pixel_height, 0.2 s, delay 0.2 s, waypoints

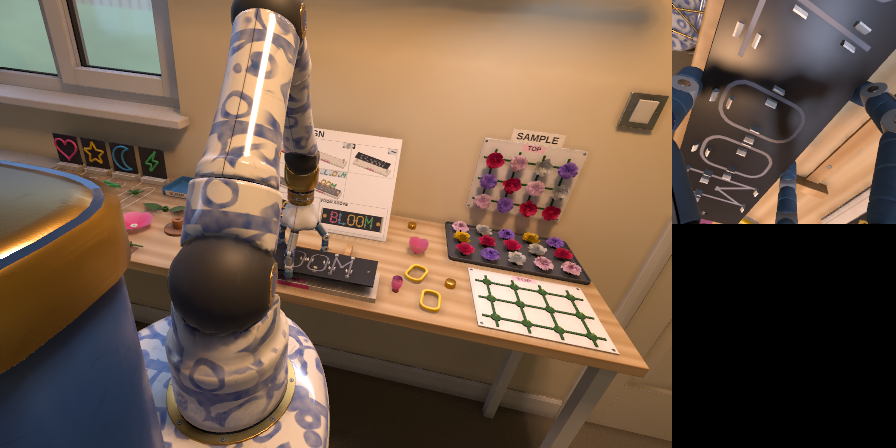R -50 509 752, 0 100 0, 21 0 98, 117, tips 0 -76 146, 52 35 148, -50 34 148. Base. Camera 550, 4 48 88, 100 -8 0

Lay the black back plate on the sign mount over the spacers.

R297256037500500501485t500515503i493491501m508489501 B500500500
